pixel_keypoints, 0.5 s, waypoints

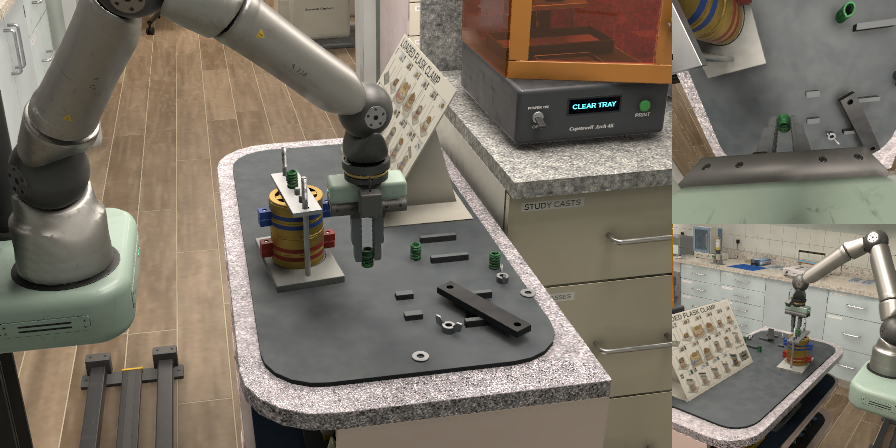R 47 41 1364, 3 90 44, 99 -8 11, 18. Base. Camera 741, -3 -90 -44

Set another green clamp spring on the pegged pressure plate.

R508334555501443553519441552 B500500500
